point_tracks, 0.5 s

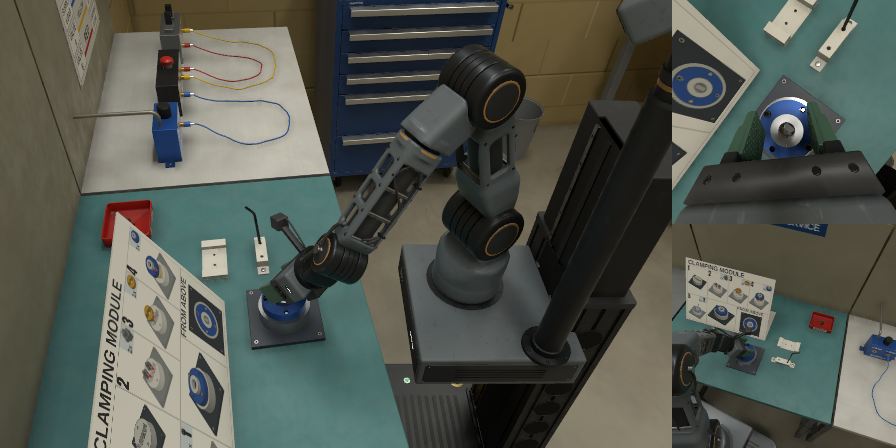R -103 109 1062, -58 29 76, 55 -56 62, 54. Base. Camera 903, 4 -73 -68
0: (315.2, 267.0, 0.970)
1: (267.3, 294.1, 1.039)
2: (291.4, 269.7, 1.085)
base: (0.000, 0.000, 0.000)

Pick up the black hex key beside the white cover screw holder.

0: (276.2, 197.2, 1.029)
1: (254.2, 242.3, 1.104)
2: (274.6, 229.4, 1.136)
